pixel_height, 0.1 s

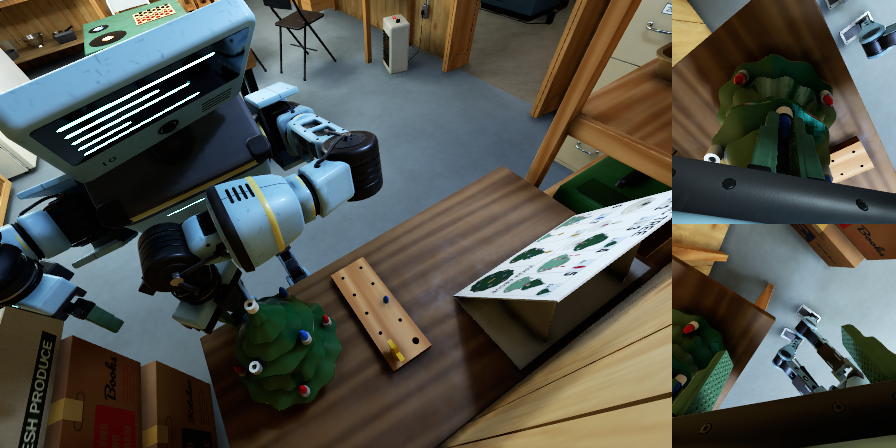R -486 449 194, -1 100 0, -97 -1 24, 110. L -261 529 216, 3 100 -1, 28 0 96, 12. Base. Camera 727, -10 78 61, 99 13 0

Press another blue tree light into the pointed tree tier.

R085317278 L234315197500500499488 B500500500
